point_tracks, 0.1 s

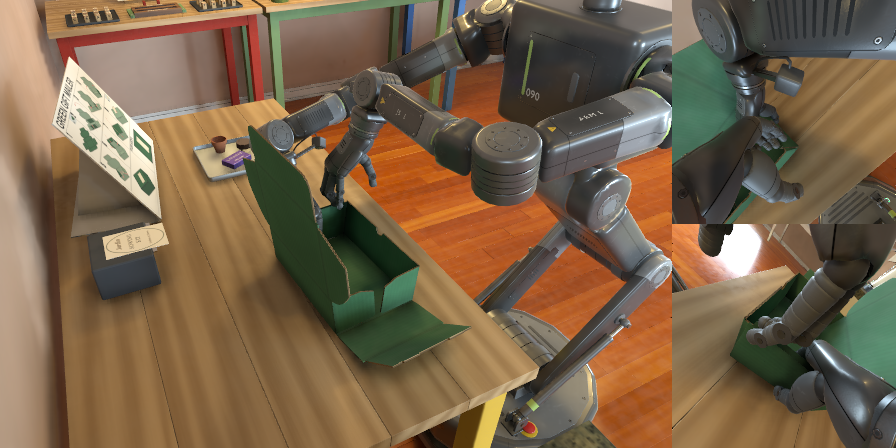R -60 35 1087, 1 81 58, 54 49 -68, 6, tips 15 36 124, 21 57 124, 4 58 124, -12 56 122, -28 57 109. L 38 -72 1079, 31 72 62, 91 -41 2, 65, tips 15 -5 125, 21 -88 125, 5 -82 121, -12 -89 122, -27 -90 109. Base. Camera 1463, -1 -81 -59
0: (304.3, 191.4, 1.017)
1: (303.6, 236.3, 1.096)
2: (309.7, 242.5, 1.078)
3: (0.015, 0.036, 0.124)
4: (0.021, 0.057, 0.124)
5: (0.004, 0.058, 0.124)
6: (-0.012, 0.056, 0.122)
7: (-0.028, 0.057, 0.109)
10: (335.3, 142.0, 1.004)
11: (371.3, 180.4, 1.080)
12: (334.5, 196.8, 1.079)
13: (0.015, -0.005, 0.125)
14: (0.021, -0.088, 0.125)
15: (0.005, -0.082, 0.121)
16: (-0.012, -0.089, 0.122)
17: (-0.027, -0.090, 0.109)
base: (0.000, 0.000, 0.000)

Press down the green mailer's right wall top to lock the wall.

0: (304.4, 193.0, 1.020)
1: (304.2, 238.1, 1.098)
2: (309.1, 243.1, 1.084)
3: (0.015, 0.043, 0.122)
4: (0.021, 0.054, 0.123)
5: (0.004, 0.058, 0.123)
6: (-0.012, 0.055, 0.121)
10: (337.9, 153.0, 1.017)
11: (376.1, 188.1, 1.092)
12: (338.7, 206.5, 1.092)
13: (0.016, -0.006, 0.125)
15: (0.003, -0.089, 0.126)
16: (-0.012, -0.088, 0.122)
17: (-0.028, -0.091, 0.109)
